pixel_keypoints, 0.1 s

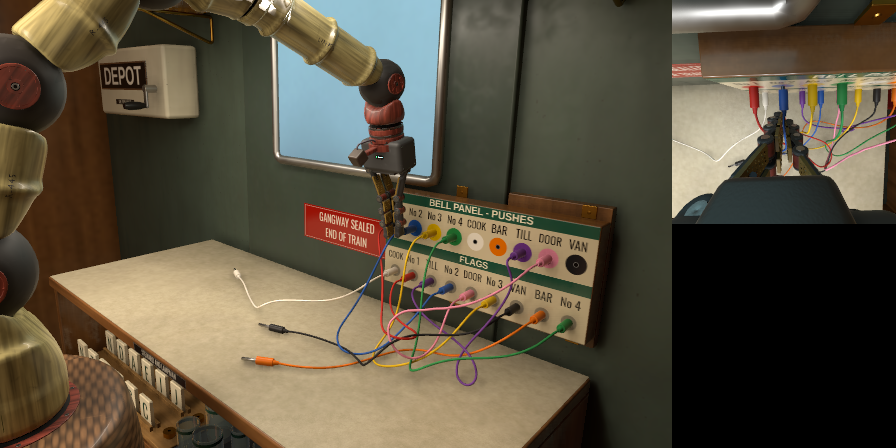R 117 6 1020, 13 91 39, 72 18 -67, 3. Base. Camera 486, 1 -97 -25

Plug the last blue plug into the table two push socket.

R558415513560500511568502515
